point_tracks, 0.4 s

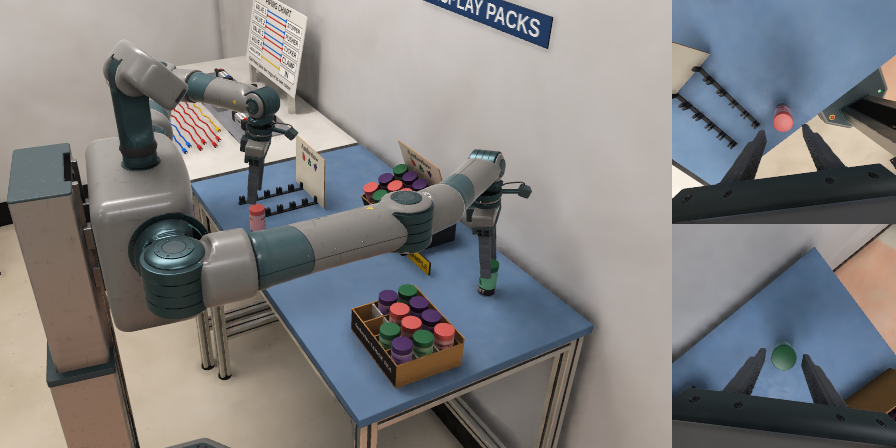R 365 96 1630, 13 87 48, -34 49 -80, 66. L -218 -85 1824, -14 84 53, -9 53 -85, 66. Base. Camera 1025, 0 -85 -53
0: (486.2, 219.6, 1.572)
1: (490.3, 253.8, 1.664)
2: (484.5, 273.2, 1.595)
10: (257.0, 151.6, 1.761)
11: (250.5, 199.4, 1.788)
12: (256.6, 183.8, 1.861)
base: (0.000, 0.000, 0.000)

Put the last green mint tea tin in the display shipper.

0: (485.6, 220.0, 1.573)
1: (488.7, 257.6, 1.652)
2: (485.1, 269.6, 1.610)
10: (256.9, 151.5, 1.761)
11: (250.5, 199.4, 1.788)
12: (256.5, 183.8, 1.861)
